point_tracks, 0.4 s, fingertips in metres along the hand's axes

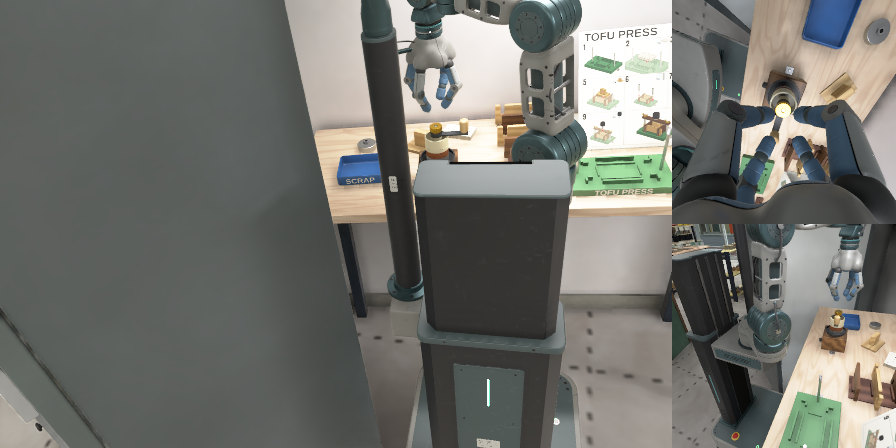R 233 -298 1363, 17 77 62, 60 -57 56, 42, tips 0 -30 157, 31 0 158, 0 31 158, -31 0 158. Base. Camera 891, -17 -77 -62
0: (429.2, 50.3, 1.289)
1: (425.8, 104.3, 1.346)
2: (438.9, 92.6, 1.380)
3 thumb: (0.000, -0.030, 0.157)
4 index: (0.031, 0.000, 0.158)
5 middle: (0.000, 0.031, 0.158)
6 ring: (-0.031, 0.000, 0.158)
base: (0.000, 0.000, 0.000)

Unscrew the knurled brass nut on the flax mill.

0: (431.2, 73.0, 1.322)
1: (427.8, 124.7, 1.379)
2: (440.6, 112.6, 1.413)
3 thumb: (0.000, -0.030, 0.158)
4 index: (0.030, 0.000, 0.158)
5 middle: (0.000, 0.030, 0.158)
6 ring: (-0.030, 0.000, 0.158)
